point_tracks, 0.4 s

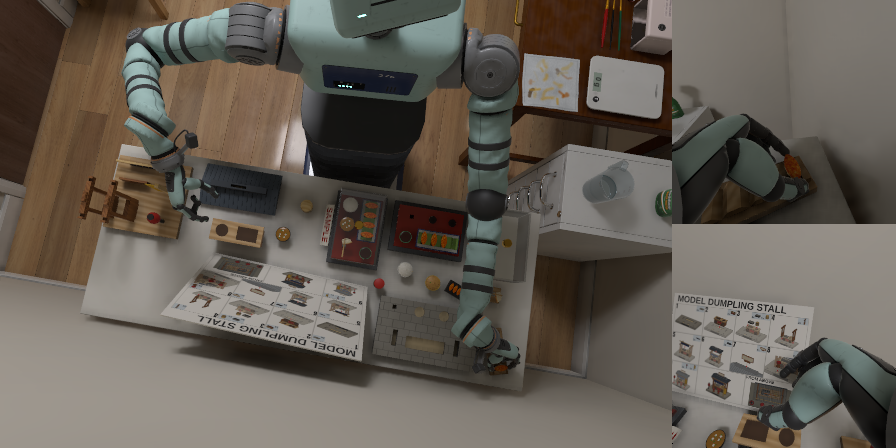R -273 -37 953, 62 34 70, -36 92 -13, 26, tips 13 12 104, 12 66 105, 5 36 62. L 417 362 1117, 7 74 67, -99 11 -1, 21, tips 12 -16 105, 13 -62 106, 5 -37 62. Base. Camera 1184, 0 -14 -99
0: (157.7, 183.0, 0.868)
1: (212.3, 195.8, 0.956)
2: (203.8, 215.5, 0.950)
3: (0.013, 0.012, 0.104)
4: (0.012, 0.066, 0.105)
5: (0.005, 0.036, 0.062)
10: (509.6, 339.6, 1.036)
11: (492.4, 367.1, 1.116)
12: (508.3, 365.3, 1.117)
13: (0.012, -0.016, 0.105)
14: (0.013, -0.062, 0.106)
15: (0.005, -0.037, 0.062)
base: (0.000, 0.000, 0.000)

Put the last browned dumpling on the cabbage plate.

0: (157.8, 183.1, 0.868)
1: (212.4, 195.8, 0.956)
2: (203.9, 215.6, 0.950)
10: (519.5, 336.2, 0.997)
11: (497.2, 363.8, 1.078)
12: (512.1, 364.3, 1.078)
13: (0.012, -0.019, 0.104)
14: (0.013, -0.059, 0.104)
